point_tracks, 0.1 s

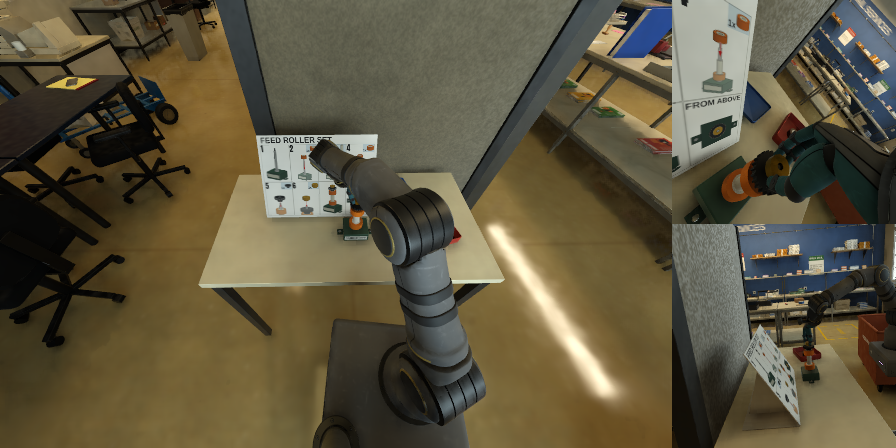R 71 -76 710, -1 61 79, 97 -18 15, 20, tips 11 23 104, 20 56 105, 4 54 104. Base. Camera 1510, 0 -61 -79
0: (361.6, 168.7, 0.615)
1: (351.5, 200.0, 0.707)
2: (363.5, 198.0, 0.713)
3: (0.011, 0.023, 0.104)
4: (0.020, 0.056, 0.105)
5: (0.004, 0.054, 0.104)
base: (0.000, 0.000, 0.000)

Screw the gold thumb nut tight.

0: (360.8, 168.2, 0.616)
1: (353.2, 198.3, 0.711)
2: (361.2, 199.1, 0.709)
3: (0.013, 0.033, 0.102)
4: (0.019, 0.050, 0.104)
5: (0.004, 0.049, 0.103)
